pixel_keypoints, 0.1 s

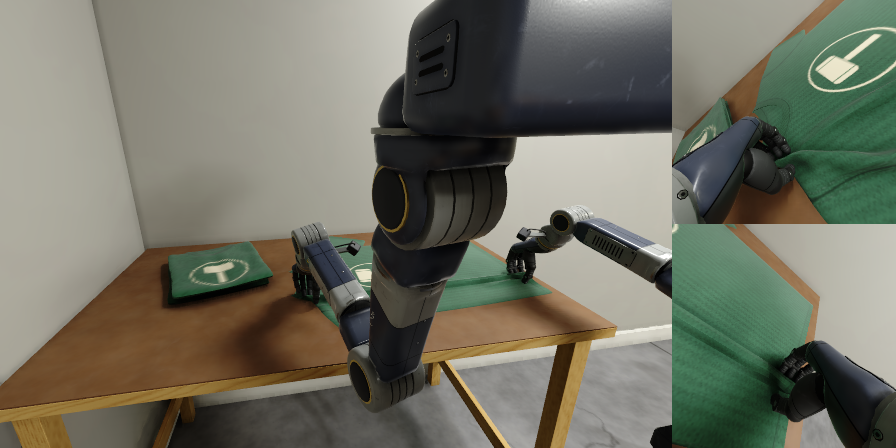R 542 153 944, 2 95 32, -16 -31 94, 33, tips 15 25 124, 21 73 125, 4 73 124, -12 71 122, -28 72 109. L -55 194 855, 1 95 32, 16 31 -94, 18, tips 16 -33 123, 21 -64 124, 4 -68 124, -13 -66 122, -28 -68 109. Base. Camera 1275, -2 -95 -30

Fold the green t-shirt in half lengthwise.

R688520501683579518678575486t503526492i500487497m500492499r500498500l500498500 L477546501479615491478599510t500512501i500492501m500497501r500495500l500495500 B500500500
